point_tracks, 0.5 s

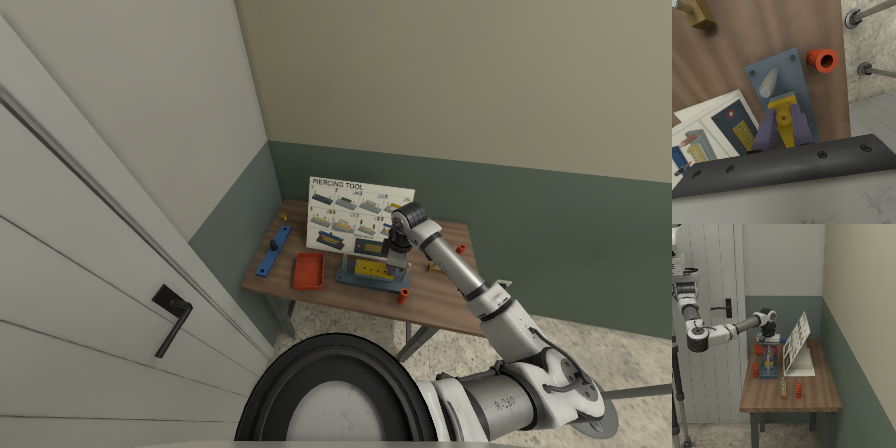R 174 134 712, 0 66 75, -30 72 -63, 20. Base. Head 0 49. Camera 711, 0 -66 -75
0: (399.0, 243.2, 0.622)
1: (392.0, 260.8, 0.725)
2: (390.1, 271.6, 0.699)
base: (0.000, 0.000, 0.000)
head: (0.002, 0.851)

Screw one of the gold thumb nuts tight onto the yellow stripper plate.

0: (398.7, 243.3, 0.622)
1: (392.2, 258.4, 0.731)
2: (389.2, 274.3, 0.693)
